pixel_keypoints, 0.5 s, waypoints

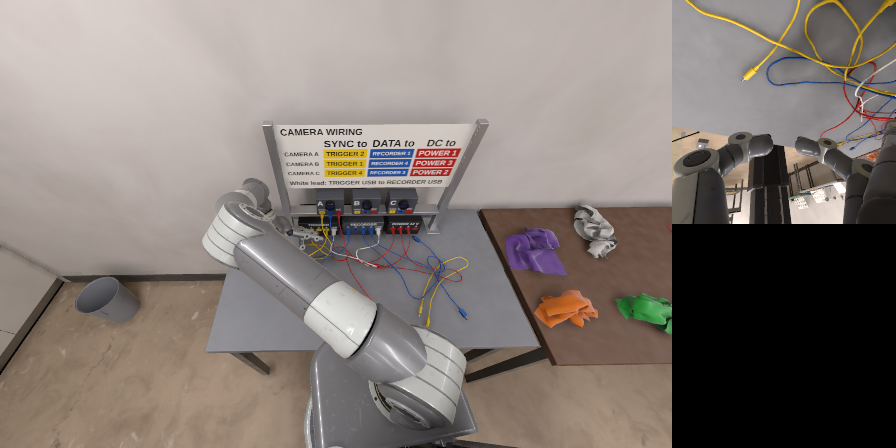R -163 123 961, 39 80 46, 82 -53 21, 26, tips 0 -25 158, 30 125 157, 0 24 160, -30 125 157. Base. Camera 988, 0 -62 -79

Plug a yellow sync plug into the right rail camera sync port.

R444515547442557541455557524t500500500m500500500r500500500 B500500500
